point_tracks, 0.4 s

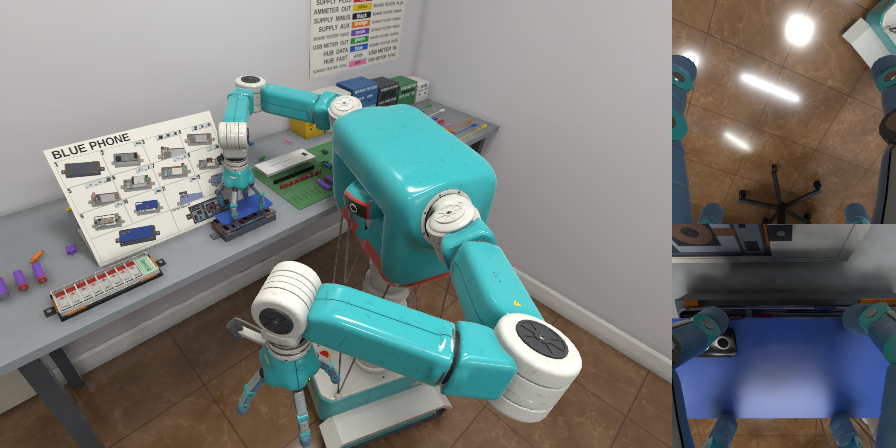R -271 -53 1116, -7 79 61, 100 9 0, 94, tips 0 -52 123, 54 0 123, 0 55 123, -56 0 123. L -69 257 598, -5 79 62, -36 -59 72, 126, tips 0 73 123, 73 0 123, 0 -73 123, -73 0 123. Base. Camera 729, 6 -79 -62
0: (236.2, 167.4, 1.042)
1: (220.0, 202.5, 1.116)
2: (259.8, 206.0, 1.115)
3: (0.000, -0.052, 0.123)
4: (0.054, 0.000, 0.123)
5: (0.000, 0.055, 0.123)
6: (-0.056, 0.000, 0.123)
10: (288.2, 344.6, 0.524)
11: (277.6, 351.6, 0.651)
12: (304.1, 438.6, 0.545)
13: (0.000, 0.073, 0.123)
14: (0.073, 0.000, 0.123)
15: (0.000, -0.073, 0.123)
16: (-0.073, 0.000, 0.123)
base: (0.000, 0.000, 0.000)

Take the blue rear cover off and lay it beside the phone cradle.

0: (233.8, 168.6, 1.037)
1: (220.7, 203.3, 1.114)
2: (254.9, 207.7, 1.108)
3: (0.000, -0.033, 0.122)
4: (0.024, 0.000, 0.120)
5: (0.000, 0.024, 0.120)
6: (-0.024, 0.000, 0.120)
10: (288.3, 344.6, 0.524)
11: (277.6, 351.6, 0.651)
12: (304.1, 438.6, 0.545)
